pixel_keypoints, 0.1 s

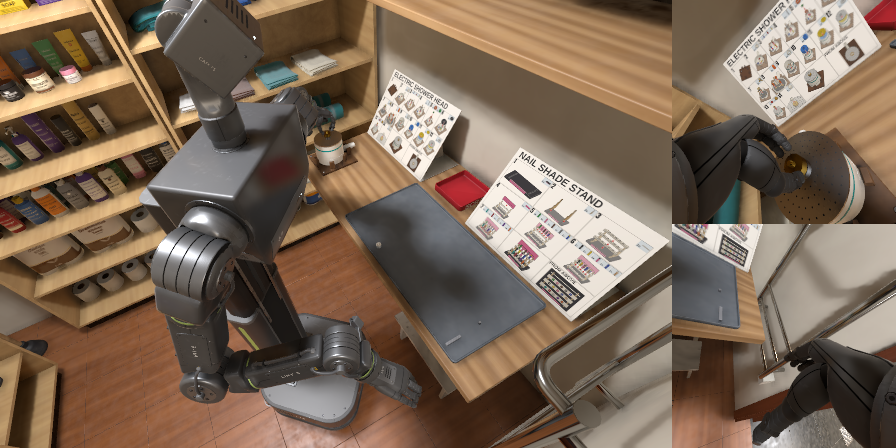R 126 351 723, 11 65 75, 96 14 -26, 81, tips 13 -10 103, 18 89 104, 3 90 105, -11 90 102, -24 88 86. L -38 -389 1357, 11 65 75, -83 48 -29, 30, tips 16 -18 104, 19 -61 105, 4 -60 105, -8 -36 48, -18 -34 44. Base. Camera 925, -11 -65 -75

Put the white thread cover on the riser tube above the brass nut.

R557709500533726500579744500t500500500 L492313467491358471500352467t496498500i501502500m501502500r500502507l501502506 B500500500
